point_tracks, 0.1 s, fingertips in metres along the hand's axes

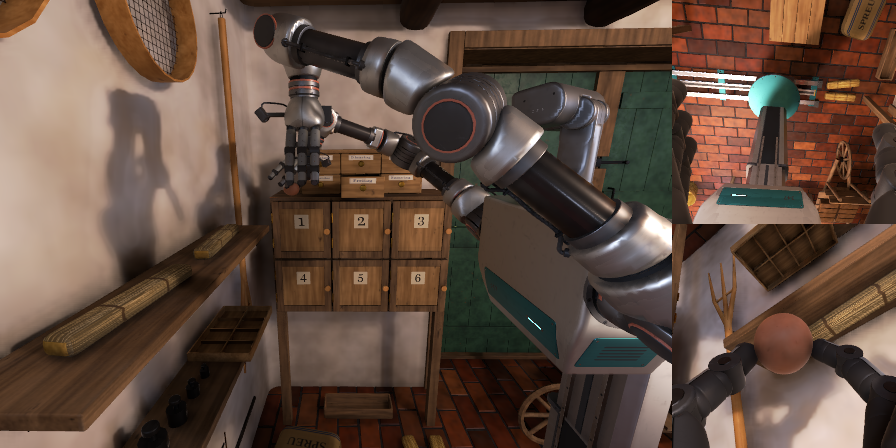R -142 -129 997, -45 87 21, -46 -3 -89, 36, tips 0 -28 145, 23 90 139, 0 26 146, -23 90 139. L -61 -104 622, 1 97 24, 2 -24 97, 126, tips 0 76 145, 23 -74 147, 0 -74 147, -23 -74 147. Base. Camera 633, -1 -97 -23
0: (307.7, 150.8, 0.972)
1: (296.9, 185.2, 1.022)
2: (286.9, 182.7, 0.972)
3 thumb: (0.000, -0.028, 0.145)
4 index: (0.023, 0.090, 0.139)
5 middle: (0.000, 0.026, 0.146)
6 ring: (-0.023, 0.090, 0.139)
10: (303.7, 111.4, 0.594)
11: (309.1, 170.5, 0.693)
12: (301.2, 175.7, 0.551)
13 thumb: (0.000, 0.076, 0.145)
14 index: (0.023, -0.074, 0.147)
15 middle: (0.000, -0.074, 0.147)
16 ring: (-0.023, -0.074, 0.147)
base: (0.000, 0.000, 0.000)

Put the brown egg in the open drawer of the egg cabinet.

0: (317.7, 148.1, 1.010)
1: (305.9, 181.1, 1.054)
2: (298.2, 178.8, 1.019)
3 thumb: (0.000, -0.025, 0.144)
4 index: (0.023, 0.091, 0.138)
5 middle: (0.000, 0.022, 0.145)
6 ring: (-0.023, 0.091, 0.138)
10: (304.5, 111.1, 0.595)
11: (309.7, 170.2, 0.694)
12: (302.0, 175.2, 0.552)
